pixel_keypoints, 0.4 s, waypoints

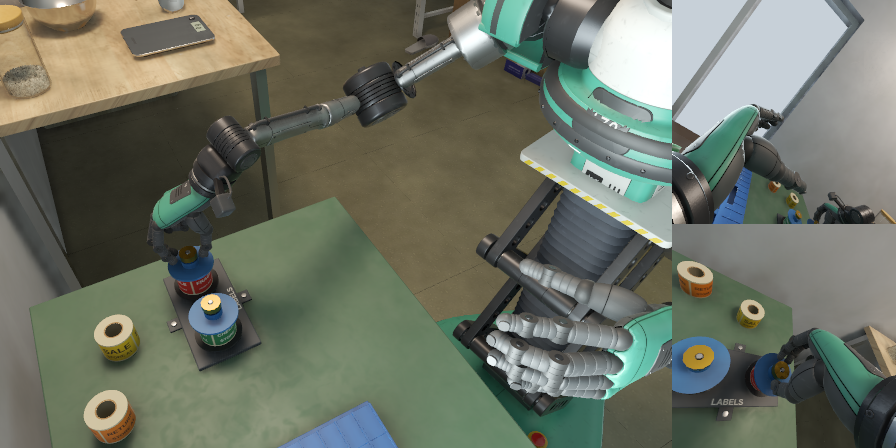R -245 47 873, 1 72 70, -99 11 -9, 34, tips 15 23 124, 24 71 125, 6 71 125, -10 40 66, -21 39 59. L 162 63 461, -88 -32 35, 45 -35 82, 96, tips 15 12 123, 21 -106 124, 4 -106 125, -13 -107 122, -28 -104 102. Camera 749, 0 -70 -71

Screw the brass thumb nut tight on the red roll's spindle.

R335459499365539498337543499t500505500i500495500m500496500r500500499l500500500 L835691500
